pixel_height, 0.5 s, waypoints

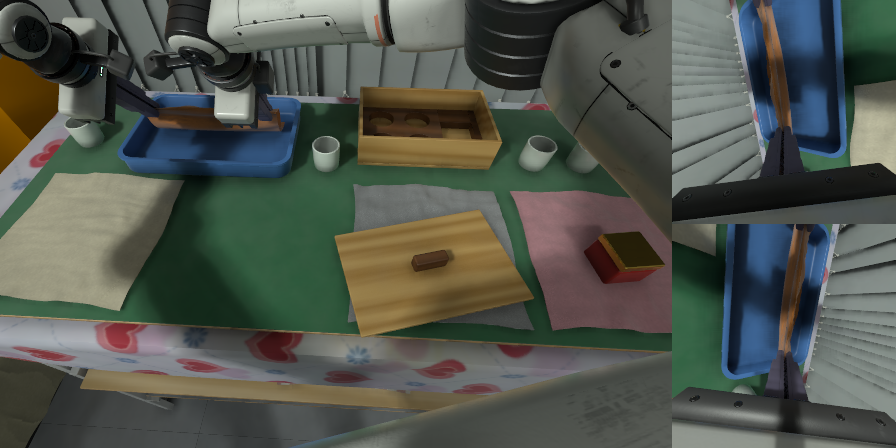R -129 358 519, 3 80 59, 4 -59 80, 3. L -340 358 530, 3 80 60, -4 60 -80, 3. Base. Head -12 53. Camera 458, 0 80 60, 100 0 0

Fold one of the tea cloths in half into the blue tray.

R264130076493500501501 L150127075492500501501 B500500500
